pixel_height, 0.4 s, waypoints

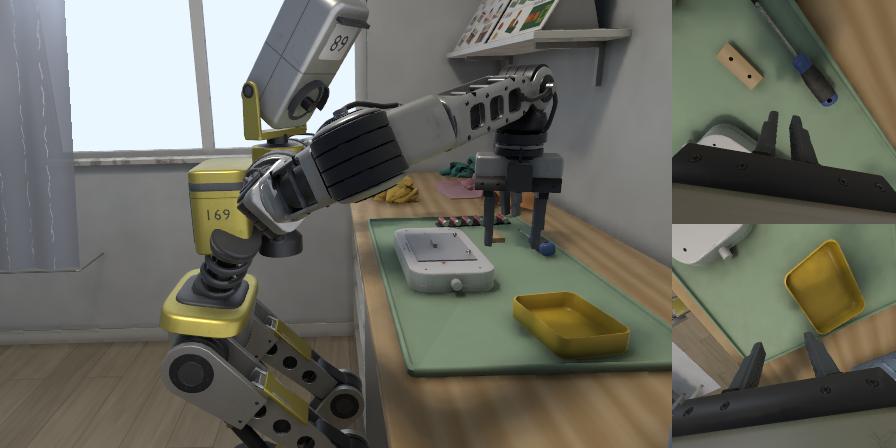R 248 221 693, -1 100 0, 97 1 -26, 52. L 387 284 1100, 7 100 -4, 56 -7 -83, 17. Base. Camera 383, -1 27 96, 100 2 0

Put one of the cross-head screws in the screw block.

R511237163500500500500 L487209105507595501500 B500500500
